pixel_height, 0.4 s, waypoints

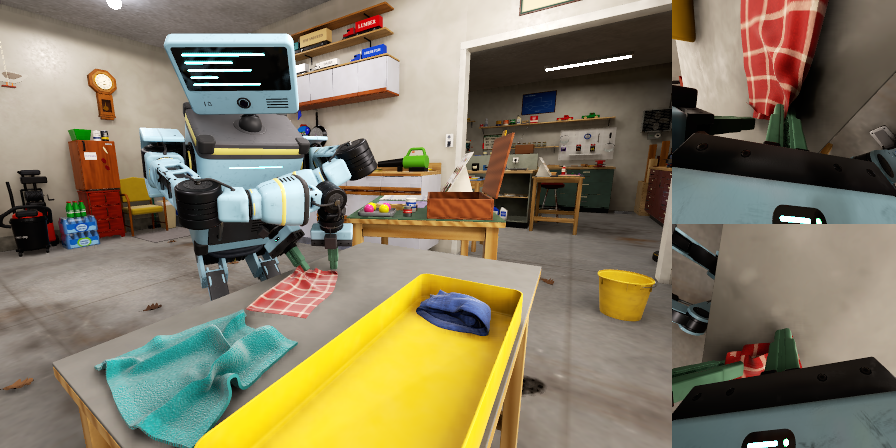R -12 278 882, 3 96 29, 99 0 -10, 0. L -97 282 864, 57 77 -28, -69 64 34, 4. Base. Camera 302, 0 18 98, 100 2 0

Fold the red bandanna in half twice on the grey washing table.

R333267010500500500501 L303267020500500500502 B500500500
